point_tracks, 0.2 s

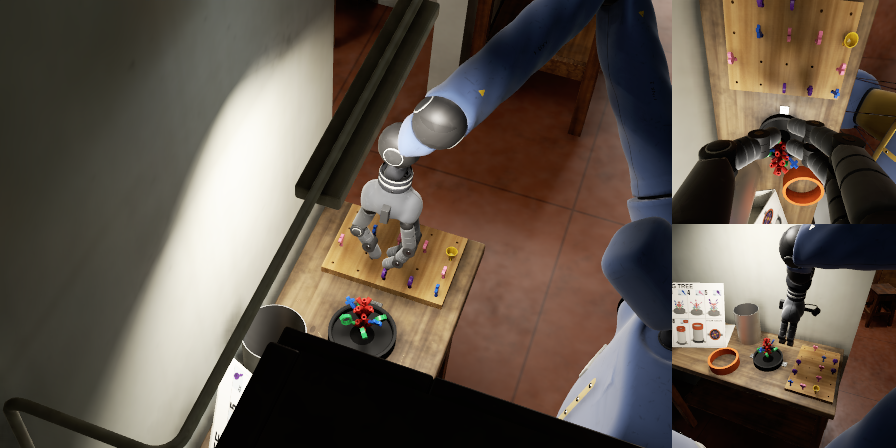R 89 53 1908, -8 71 70, 94 28 -18, 7, tips 0 -15 176, 15 14 178, -15 14 178. Camera 1655, 2 -63 -78
0: (389.9, 205.3, 1.824)
1: (375.7, 249.5, 1.910)
2: (389.3, 253.6, 1.905)
3: (0.000, -0.015, 0.176)
4: (0.015, 0.014, 0.178)
5: (-0.015, 0.014, 0.178)

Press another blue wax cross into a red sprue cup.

0: (390.0, 189.0, 1.873)
1: (374.2, 239.0, 1.945)
2: (386.5, 244.1, 1.936)
3: (0.000, -0.016, 0.176)
5: (-0.015, 0.013, 0.178)
